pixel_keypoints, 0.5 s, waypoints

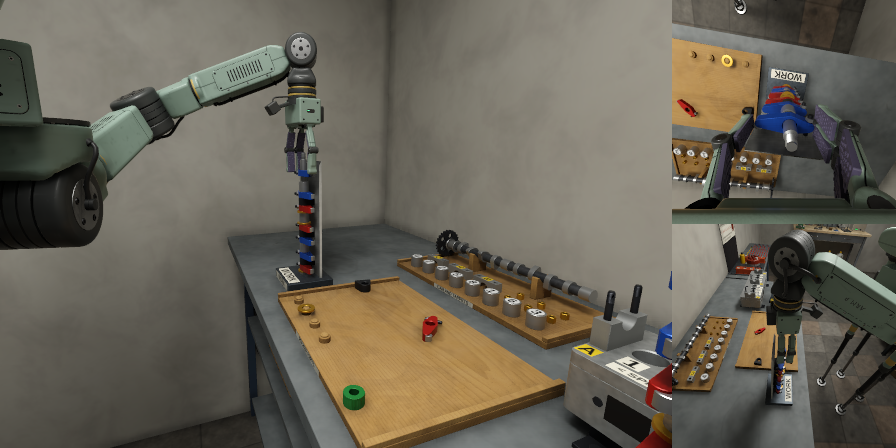R -76 -133 829, 0 98 21, -51 -18 84, 75. Base. Camera 327, 0 -98 -21

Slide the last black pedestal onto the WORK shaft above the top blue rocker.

R466342503478423495457420510 B500501500
